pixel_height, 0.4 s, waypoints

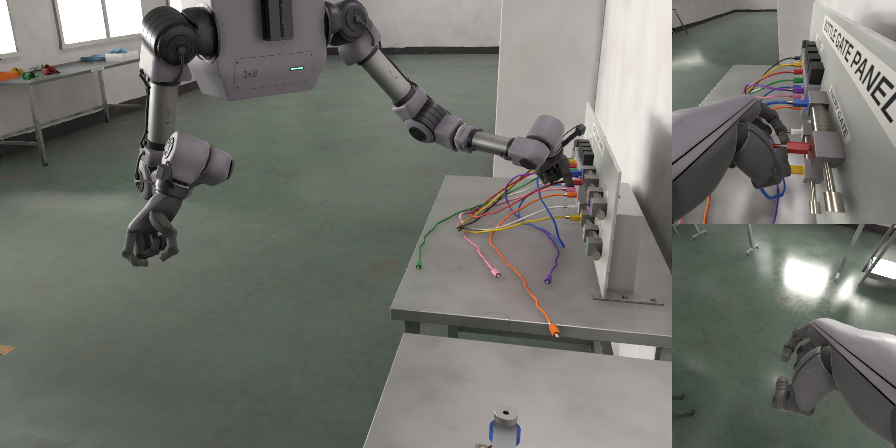R -362 493 1119, 23 85 -48, -94 33 13, 12, tips 15 28 108, 23 65 109, 5 43 74, -11 40 66, -27 38 60. L 603 529 1638, 54 84 -3, 10 -10 -99, 0, tips 13 -37 107, 21 -54 111, 5 -45 63, -12 -43 56, -28 -40 50. Base. Camera 710, -1 35 94, 100 4 0

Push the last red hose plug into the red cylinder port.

R156264217500500500500 L577182189499501499500t504490496i499514491m500500500r500500500l500501501 B500500500
